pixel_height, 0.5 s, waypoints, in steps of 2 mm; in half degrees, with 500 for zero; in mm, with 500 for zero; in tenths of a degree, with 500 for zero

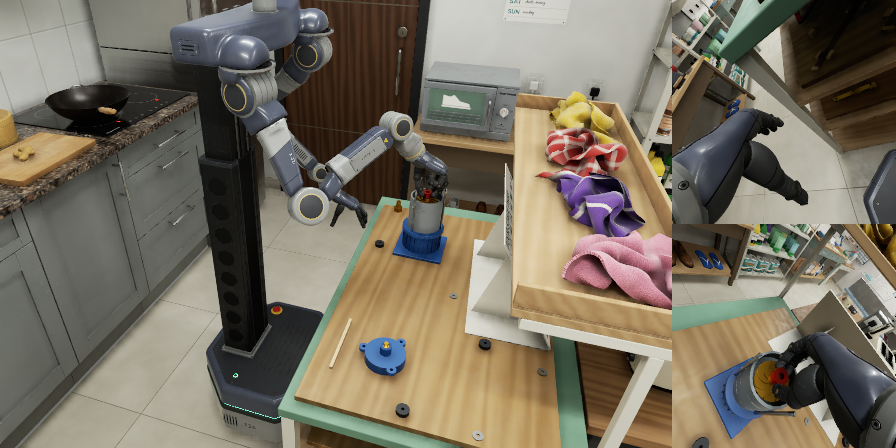R 267 651 1215, 1 100 0, 98 -1 20, 19, tips 14 30 124, 24 64 125, 6 63 125, -9 40 59, -21 40 53. L 63 986 1573, 0 100 0, -100 0 1, 96, tips 15 12 123, 21 -106 124, 4 -106 125, -13 -107 122, -28 -104 102. Base. Camera 1655, 1 53 85, 100 -2 0

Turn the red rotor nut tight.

R427191502499407501509t500496500i500504500m500504500r500500502l500500501 L347223334500500500500 B500500500
